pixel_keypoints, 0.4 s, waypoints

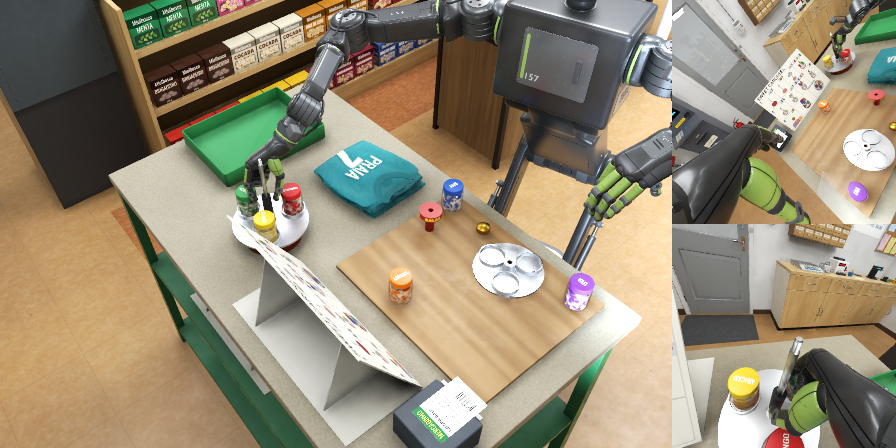R -166 -66 1467, 5 93 37, -100 5 2, 20, tips 15 22 124, 16 71 125, 6 44 74, -10 41 66, -22 39 59. L 480 -44 1042, 6 68 73, 97 -21 11, 96, tips 15 12 123, 21 -106 124, 4 -106 125, -13 -107 122, -28 -104 102. Base. Camera 1955, -6 -69 -73

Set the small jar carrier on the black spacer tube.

R422357489t500500500i500500500m500500500r500500500l500500500 L806376500816449500753470500 B500500500
